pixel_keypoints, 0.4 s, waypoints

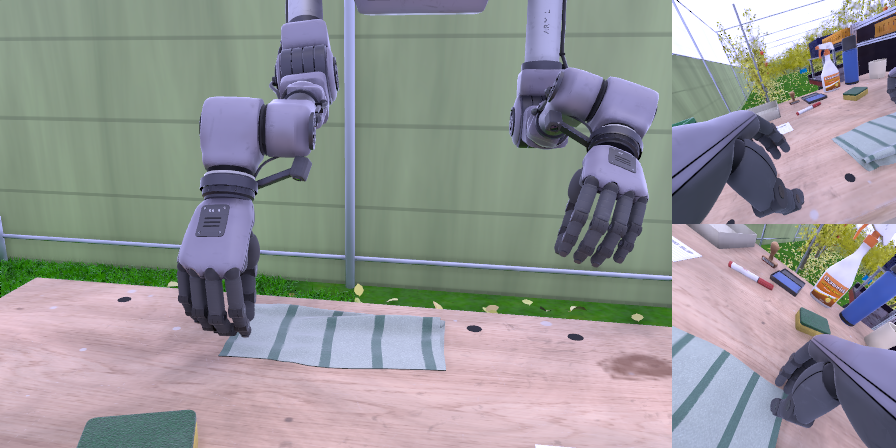R -107 109 742, 10 90 42, -20 43 -88, 15, tips 15 32 124, 22 63 125, 5 61 125, -12 62 122, -31 63 109. L 280 26 774, -38 92 9, 15 -4 99, 50, tips 15 -14 124, 23 -80 125, 5 -79 125, -14 -80 122, -35 -79 110. Base. Camera 359, -1 -96 -29

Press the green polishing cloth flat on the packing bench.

R393522486410652484403668499t500506500i500493500m500492500r501490500l501494500 L771393500723528503735534497t500500500i500500500m500499500r500500500l500500500 B500500500
